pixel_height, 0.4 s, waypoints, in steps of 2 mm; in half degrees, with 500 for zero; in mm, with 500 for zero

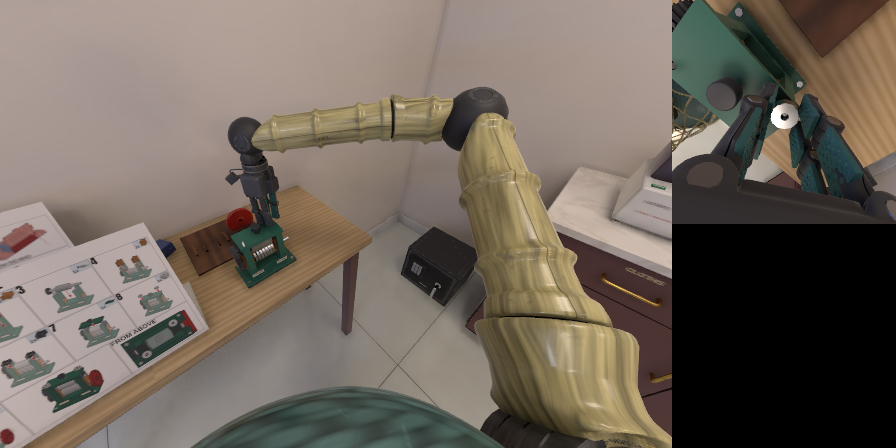R -205 414 528, 0 100 -1, 30 1 95, 25. Camera 1360, 0 65 76, 100 0 0

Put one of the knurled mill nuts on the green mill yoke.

R266214472500600500489
